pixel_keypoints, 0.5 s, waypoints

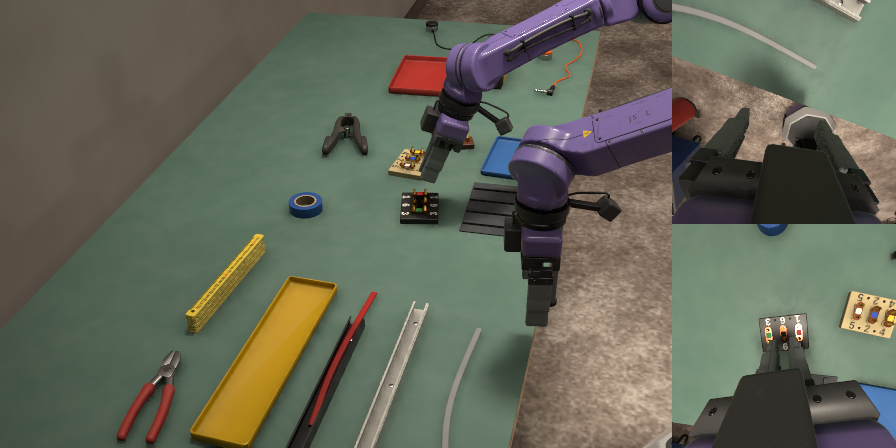R 165 -94 1590, -30 79 53, 3 -55 83, 17. L 274 96 1237, 5 84 55, 13 -55 83, 94. Camera 880, -5 -84 -55

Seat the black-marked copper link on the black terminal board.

R620286487612397473599364498 L702493501
